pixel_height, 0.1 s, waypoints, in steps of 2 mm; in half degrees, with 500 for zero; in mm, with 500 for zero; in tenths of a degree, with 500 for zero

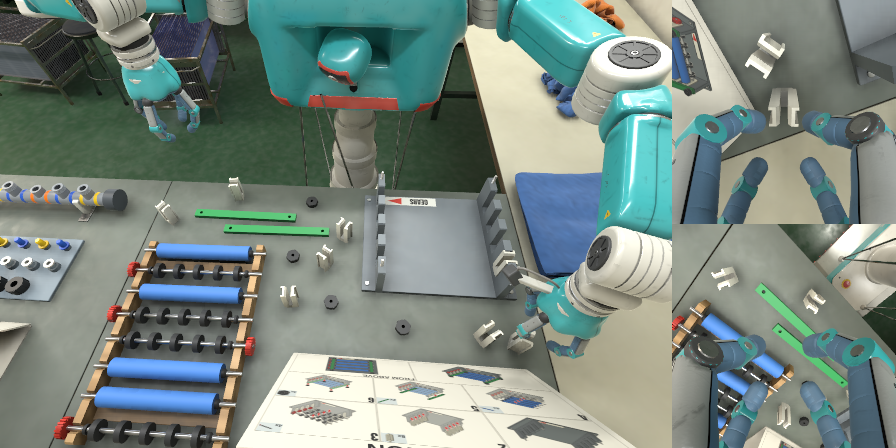R -308 402 499, 0 100 0, 99 0 -11, 41, tips 0 -27 123, 27 0 123, 0 27 123, -27 0 123. L 313 548 166, 0 100 -1, -29 1 96, 41, tips 0 27 123, 27 0 124, 0 -27 123, -27 0 123. Base. Camera 1417, -3 83 56, 100 3 0

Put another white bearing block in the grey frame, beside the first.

R175125507500500500499t500500500i500500500m500500500r500500500 L532331419500500500501t500500500i499500500m500500500r500500500 B501500500
